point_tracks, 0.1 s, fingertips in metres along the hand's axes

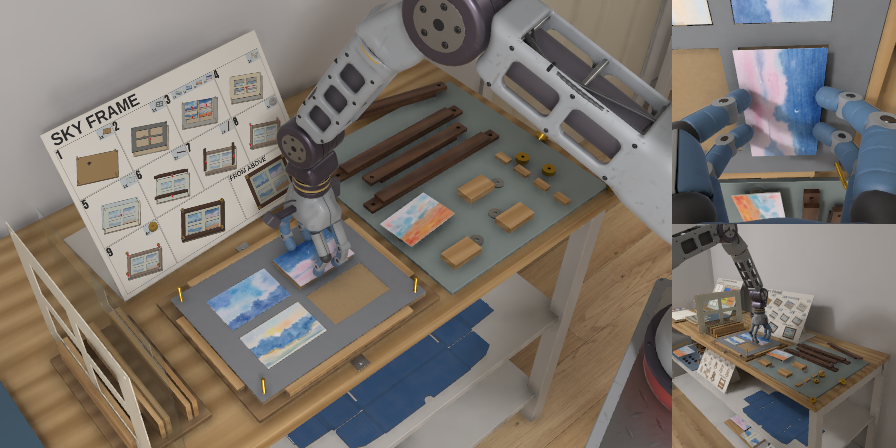R -38 45 1458, -1 70 72, -64 -56 54, 55, tips 18 -36 146, 18 36 146, -18 36 146, -18 -38 146. Base. Camera 1919, 0 -70 -72
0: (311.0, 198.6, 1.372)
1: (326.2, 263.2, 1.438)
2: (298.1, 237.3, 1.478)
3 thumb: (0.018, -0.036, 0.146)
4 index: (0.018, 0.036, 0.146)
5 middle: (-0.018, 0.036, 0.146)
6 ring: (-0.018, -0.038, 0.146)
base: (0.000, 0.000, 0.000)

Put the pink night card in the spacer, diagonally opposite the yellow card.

0: (309.9, 201.3, 1.378)
1: (322.2, 262.9, 1.448)
2: (299.8, 242.2, 1.480)
3 thumb: (0.018, -0.031, 0.145)
4 index: (0.018, 0.026, 0.145)
5 middle: (-0.018, 0.027, 0.145)
6 ring: (-0.018, -0.028, 0.145)
